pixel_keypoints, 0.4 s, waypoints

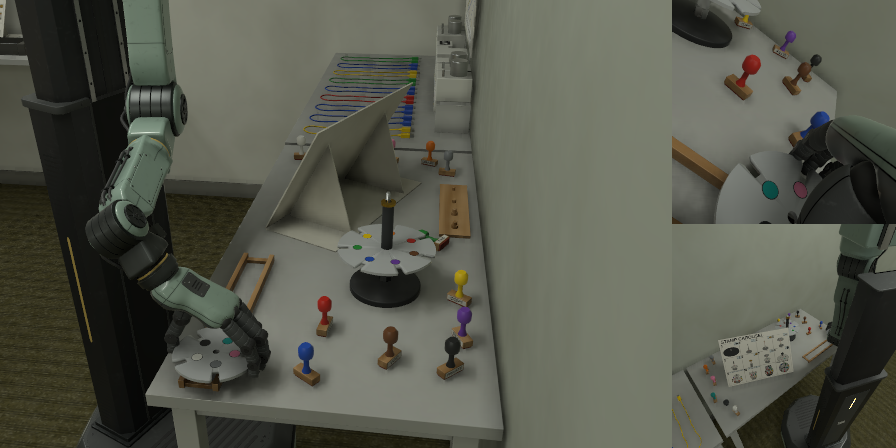R -194 209 1076, 1 88 47, 99 7 -15, 115, tips 21 -19 143, 27 133 144, 5 132 146, -17 128 144. Base. Camera 728, 0 -88 -47

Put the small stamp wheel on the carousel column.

R372566481339653482419666482t497508501i500491503m500493501r500496501 B500500500
